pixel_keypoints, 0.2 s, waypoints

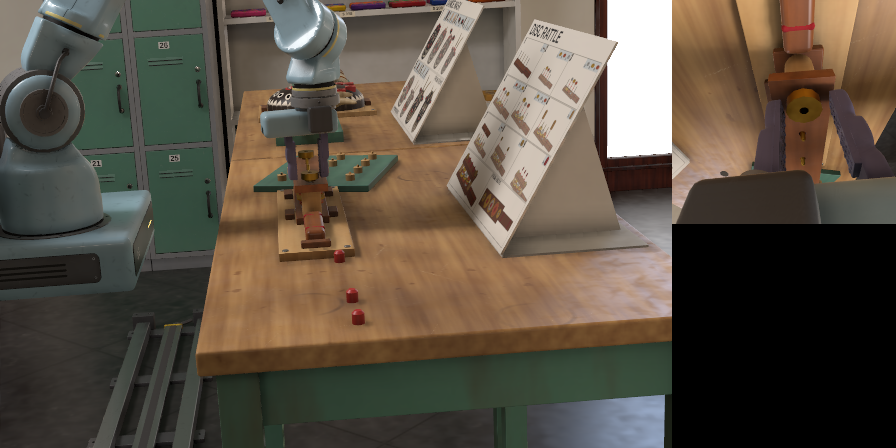R -24 -80 1610, 6 97 25, -98 11 -17, 33. Base. Camera 405, -6 -97 -25

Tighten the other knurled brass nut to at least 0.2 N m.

R475291504495410511467419497 B500500500
